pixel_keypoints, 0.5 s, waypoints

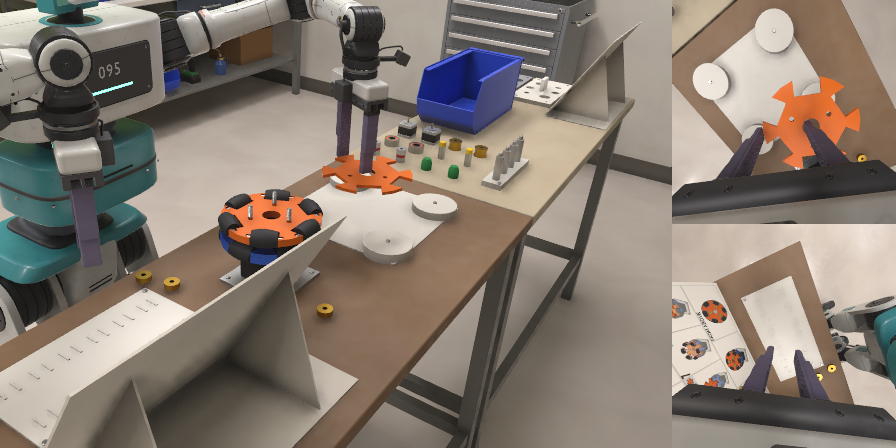R -333 33 873, -6 88 48, -43 -45 78, 38. L 36 -129 1273, -5 87 48, 50 44 -74, 75. Base. Camera 1520, 6 -87 -48

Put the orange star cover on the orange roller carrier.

R242413500257550500251520500 L441314386450427390431398393 B500500500
